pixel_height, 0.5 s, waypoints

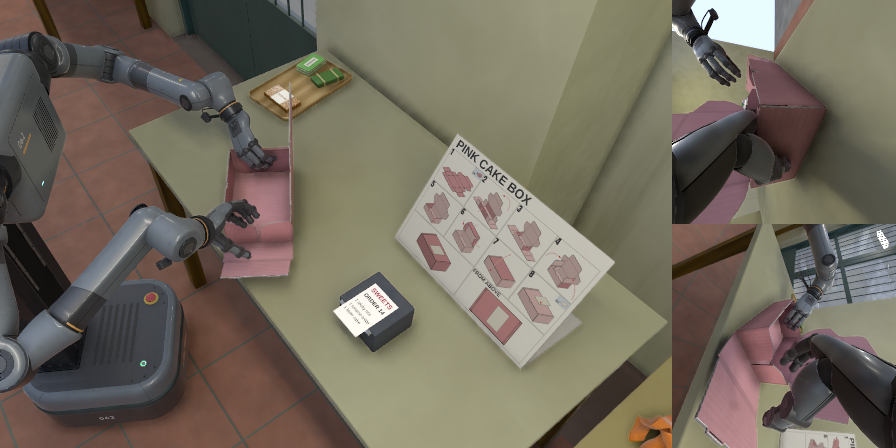R -200 990 774, 63 77 10, -10 -5 99, 70, tips 17 4 124, 27 90 125, 6 90 124, -16 90 121. L -187 1067 1098, 67 74 4, -6 0 100, 4, tips 15 -45 121, 25 -65 123, 6 -66 123, -14 -66 120. Base. Camera 1107, 0 77 63, 100 0 0

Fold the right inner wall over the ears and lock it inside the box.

R241250119501499528501t500500500i500500500m500500500r500500500 L265158040500500500496t506472484i499515494m500505498r500503499 B500500500
